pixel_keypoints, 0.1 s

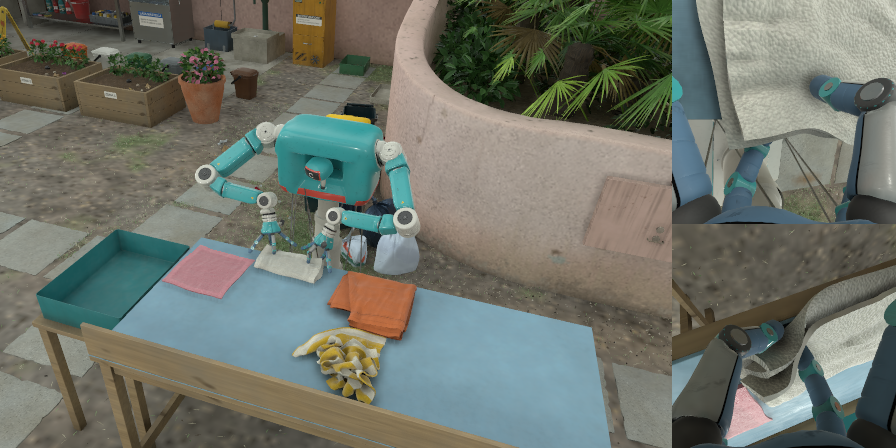R -263 113 2163, 10 99 11, 28 8 -96, 11, tips 0 -10 125, 96 0 109, 0 15 124, -96 0 108. L -88 154 2122, -42 88 24, -67 -13 -73, 35, tips 0 33 123, 96 0 109, 0 -15 125, -93 0 111. Base. Camera 2095, 5 -84 -54

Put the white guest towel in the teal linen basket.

R433496499436539496437539502t500501499i500500500m500492499r500500500 L490516499476554505479554493t500481494i495500504m500527482r502500501 B500500500
